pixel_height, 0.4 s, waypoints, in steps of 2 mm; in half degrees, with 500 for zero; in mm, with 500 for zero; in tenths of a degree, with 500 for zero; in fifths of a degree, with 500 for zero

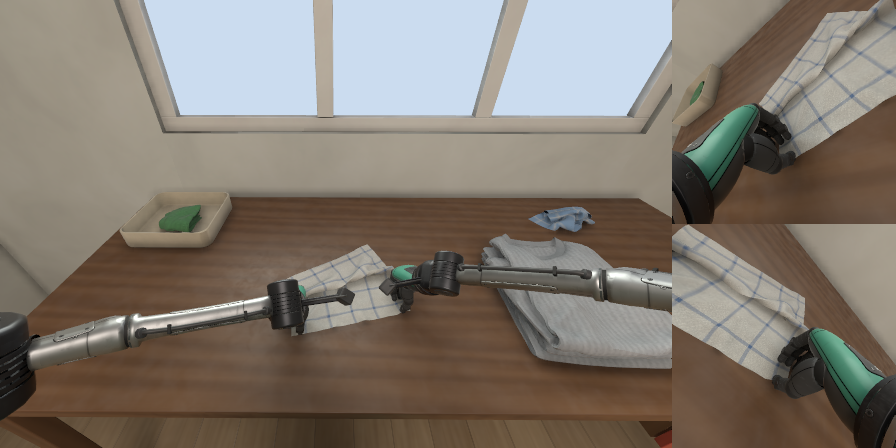R 156 552 432, 1 100 -2, -24 3 97, 22, tips 15 29 124, 21 66 125, 4 67 125, -12 65 122, -28 66 109. L -83 552 376, 0 100 -2, 18 -2 -98, 18, tips 15 -30 125, 21 -63 126, 5 -62 125, -13 -65 122, -28 -66 109. Base. Head 0 32. Camera 1368, 0 59 81, 100 0 0

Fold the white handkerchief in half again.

R399302406499500500478t501515496i500491498m500494499r500494500l500495500 L299322407499500500482t501486496i499509498m500504499r500509500l500508500 B500500500
